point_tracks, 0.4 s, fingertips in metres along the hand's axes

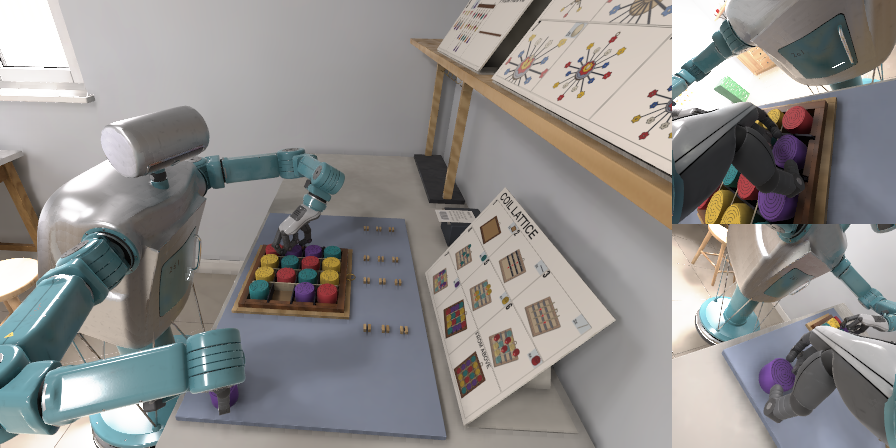R -198 291 641, -1 86 51, -29 -49 83, 27, tips 16 18 108, 16 76 109, 6 43 74. L -117 74 1002, -4 85 53, 76 -32 56, 26, tips 17 -19 107, 16 -75 108, 6 -45 63. Base. Camera 616, 1 -86 -51
0: (211.8, 340.6, 0.581)
1: (223.3, 399.9, 0.622)
2: (222.5, 377.1, 0.660)
3 thumb: (0.016, 0.018, 0.108)
4 index: (0.016, 0.076, 0.109)
5 middle: (0.006, 0.043, 0.074)
10: (291.3, 212.2, 0.938)
11: (299.3, 246.7, 1.015)
12: (285.5, 252.8, 0.989)
13 thumb: (0.017, -0.019, 0.107)
14 index: (0.016, -0.075, 0.108)
15 middle: (0.006, -0.045, 0.063)
base: (0.000, 0.000, 0.000)

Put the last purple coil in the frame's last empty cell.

0: (212.0, 339.9, 0.581)
1: (223.3, 394.9, 0.629)
2: (222.8, 380.4, 0.654)
3 thumb: (0.016, 0.022, 0.106)
4 index: (0.017, 0.071, 0.106)
5 middle: (0.006, 0.043, 0.069)
10: (291.0, 204.8, 0.928)
11: (299.4, 239.6, 1.007)
12: (284.6, 247.1, 0.975)
13 thumb: (0.016, -0.015, 0.108)
14 index: (0.015, -0.080, 0.110)
15 middle: (0.006, -0.044, 0.069)
